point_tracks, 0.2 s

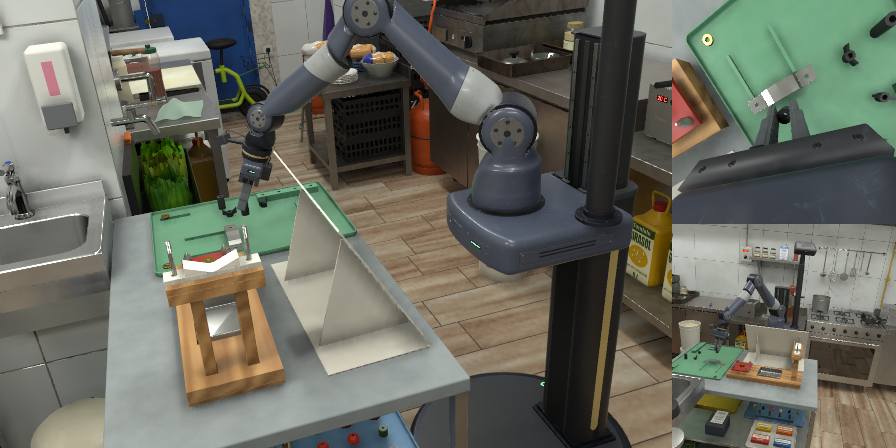R -225 -52 1535, -29 86 41, -3 -44 90, 18. Base. Camera 1556, -8 -90 -43
0: (253.6, 156.4, 1.486)
1: (240.8, 204.8, 1.518)
2: (242.4, 198.4, 1.552)
base: (0.000, 0.000, 0.000)

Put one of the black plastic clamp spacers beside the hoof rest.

0: (253.7, 156.4, 1.487)
1: (241.0, 204.3, 1.521)
2: (242.4, 198.7, 1.551)
base: (0.004, 0.016, 0.004)
